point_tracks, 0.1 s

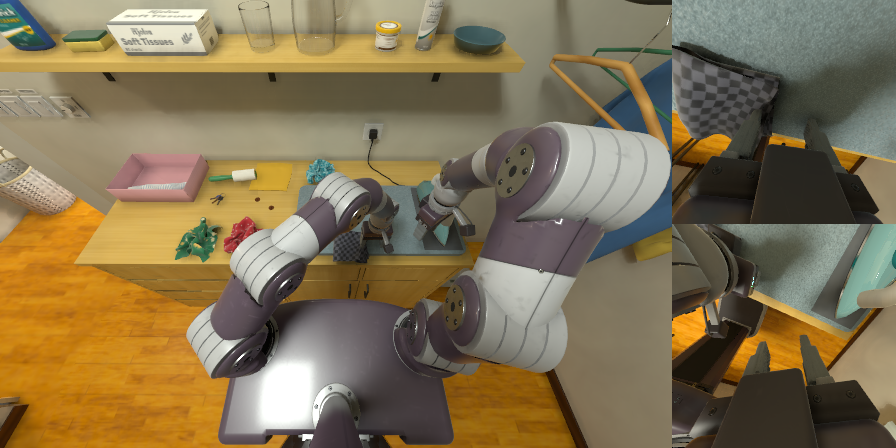R 262 19 658, 1 54 84, 82 -48 31, 44. L 134 73 834, -4 54 84, 100 -3 6, 62. Base. Head 0 57. Camera 1676, 0 -54 -84
0: (439.9, 204.5, 0.558)
1: (416.3, 235.0, 0.649)
2: (431.6, 224.2, 0.668)
10: (377.1, 225.6, 0.733)
11: (381.8, 242.3, 0.837)
12: (359.9, 243.0, 0.832)
base: (0.000, 0.000, 0.000)
head: (0.001, 1.000)

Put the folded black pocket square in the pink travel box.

0: (439.8, 204.5, 0.558)
1: (416.2, 235.0, 0.648)
2: (431.5, 224.2, 0.668)
10: (378.8, 225.4, 0.733)
11: (384.1, 242.0, 0.836)
12: (362.2, 243.0, 0.833)
